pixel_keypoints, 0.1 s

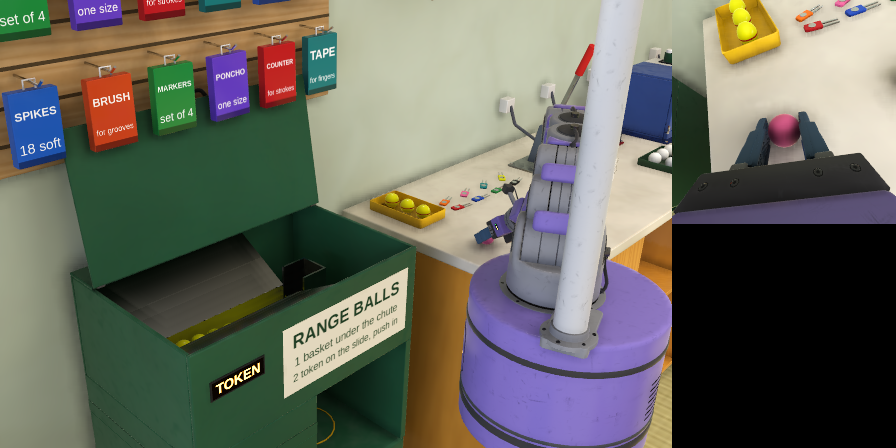R 412 32 2142, -42 32 85, 85 -20 49, 41. Base. Camera 1850, 1 -91 -42

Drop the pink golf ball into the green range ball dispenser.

R675493499642517501656512498 B500500500
